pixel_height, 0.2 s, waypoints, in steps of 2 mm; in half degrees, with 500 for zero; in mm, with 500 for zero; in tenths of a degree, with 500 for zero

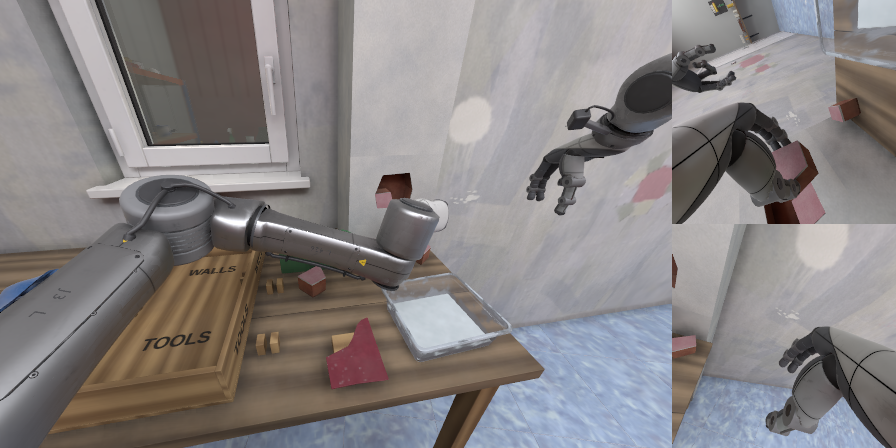R 455 174 455, -1 100 0, 24 0 97, 66, tips 12 10 134, 25 92 136, 7 92 135, -11 44 71. L 187 234 510, -14 28 95, -99 -2 -14, 47, tips 13 -19 134, 26 -80 136, 7 -84 135, -11 -47 60. Base. Camera 1236, 0 45 89, 100 0 0

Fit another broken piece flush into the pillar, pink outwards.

R546199531500500500501t500500500i500500500m500500500r500500499 L414211504518499496485t502464489i498519496m499519495r500500500 B500500500
